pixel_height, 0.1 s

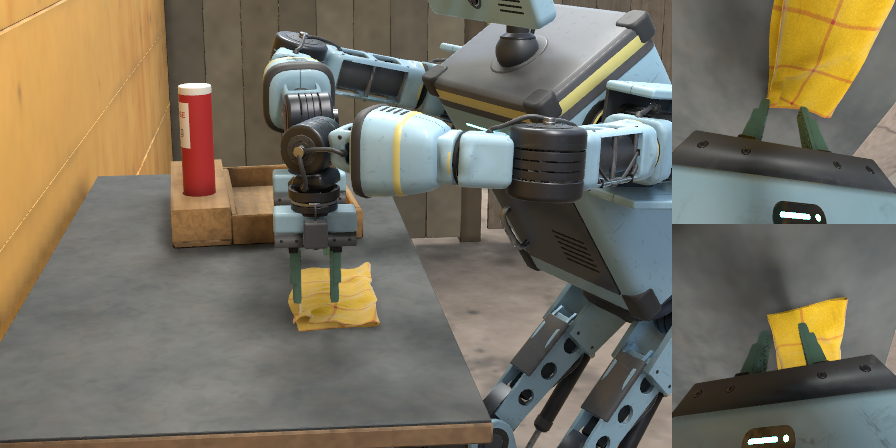R -47 523 1676, 0 100 0, 100 0 6, 40. L -35 524 1462, 0 100 0, 100 0 6, 40. Base. Camera 572, 0 28 96, 100 1 0

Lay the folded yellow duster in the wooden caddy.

R327235064 L335280064500500500500 B500500500
